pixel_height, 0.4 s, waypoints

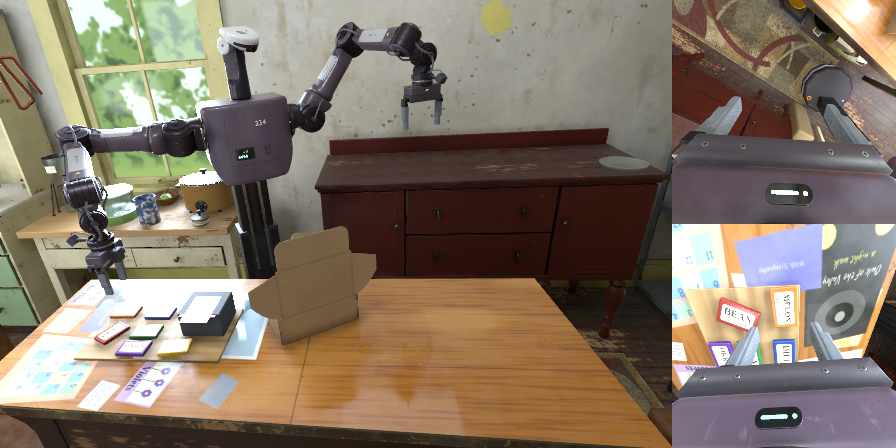R -688 624 1016, 0 100 0, 5 0 100, 66. L 260 289 1349, 0 100 0, -92 0 -40, 110. Base. Camera 743, -3 42 91, 100 7 0

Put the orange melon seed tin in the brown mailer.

R124308025500501501500 L421123453 B500500500
